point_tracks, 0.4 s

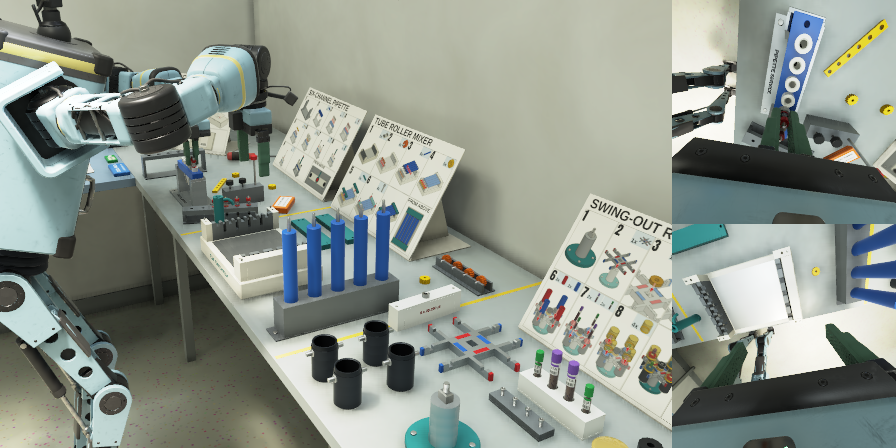R -174 -129 1410, 0 93 38, 45 34 -82, 110. L -426 -187 1974, -1 93 38, 89 -17 43, 11. Base. Camera 1508, 0 -93 -38
0: (250.0, 105.4, 1.364)
1: (242.3, 154.0, 1.463)
2: (263.9, 170.2, 1.356)
10: (187.8, 119.7, 1.929)
11: (196.2, 158.9, 1.981)
12: (185.8, 160.3, 1.967)
base: (0.000, 0.000, 0.000)

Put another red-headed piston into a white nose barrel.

0: (250.1, 105.5, 1.364)
1: (242.4, 154.1, 1.463)
2: (264.1, 170.3, 1.356)
10: (187.8, 120.1, 1.929)
11: (198.5, 159.0, 1.984)
12: (183.5, 161.0, 1.965)
